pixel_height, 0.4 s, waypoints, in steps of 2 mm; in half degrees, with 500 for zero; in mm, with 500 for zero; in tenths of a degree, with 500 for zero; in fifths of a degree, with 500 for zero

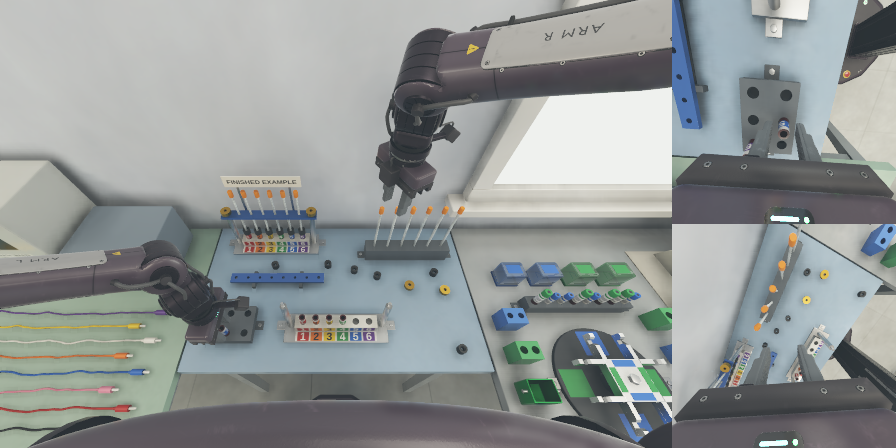R 125 421 384, -1 100 0, 50 0 -86, 38. L -277 675 199, 0 100 0, 0 0 -100, 32. Base. Head 0 52. Camera 1583, 0 79 61, 100 0 0

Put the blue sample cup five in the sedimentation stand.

R394202581 L222328451500500500481 B500500500
